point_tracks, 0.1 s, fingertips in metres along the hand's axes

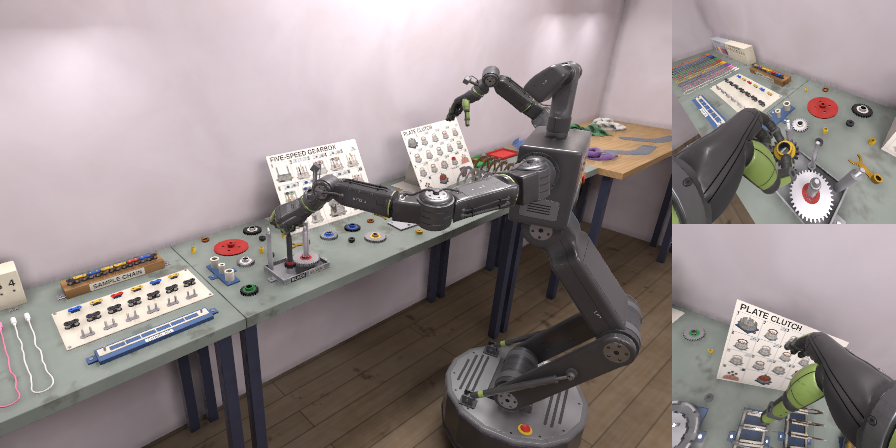R 514 -435 1998, -15 93 34, -47 -37 80, 96, tips 15 -12 123, 21 106 124, 4 106 125, -13 107 122, -28 104 102. L -145 11 1433, -8 58 81, 99 -6 14, 10, tips 17 -29 106, 18 -64 108, 6 -45 63, -10 -43 56, -22 -42 51. Base. Camera 769, -1 -91 -42
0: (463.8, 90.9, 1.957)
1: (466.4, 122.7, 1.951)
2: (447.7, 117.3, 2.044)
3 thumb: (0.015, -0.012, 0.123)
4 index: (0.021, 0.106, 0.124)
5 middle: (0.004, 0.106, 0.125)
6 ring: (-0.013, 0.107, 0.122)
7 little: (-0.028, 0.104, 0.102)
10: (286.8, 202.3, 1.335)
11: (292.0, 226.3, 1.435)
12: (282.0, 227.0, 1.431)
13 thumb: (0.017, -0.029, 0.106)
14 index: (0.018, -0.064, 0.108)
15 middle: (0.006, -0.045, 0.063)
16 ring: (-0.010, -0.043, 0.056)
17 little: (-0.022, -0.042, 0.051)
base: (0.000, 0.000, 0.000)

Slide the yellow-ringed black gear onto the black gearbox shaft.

10: (287.0, 206.7, 1.341)
11: (290.5, 230.4, 1.440)
12: (283.9, 230.8, 1.437)
13 thumb: (0.018, -0.039, 0.102)
14 index: (0.020, -0.053, 0.102)
17 little: (-0.021, -0.041, 0.051)
